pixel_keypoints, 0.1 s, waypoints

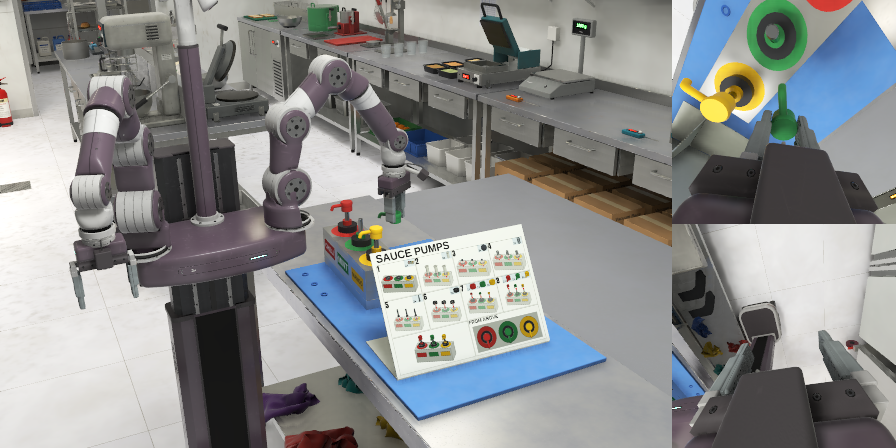R -462 146 1547, 4 93 37, -92 18 -36, 94. L 167 -24 2158, 5 92 38, 62 -33 72, 35. Base. Camera 1023, -4 -93 -37

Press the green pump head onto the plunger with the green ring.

R264524500301596500244614500 L528413510529468511529476509 B500500500
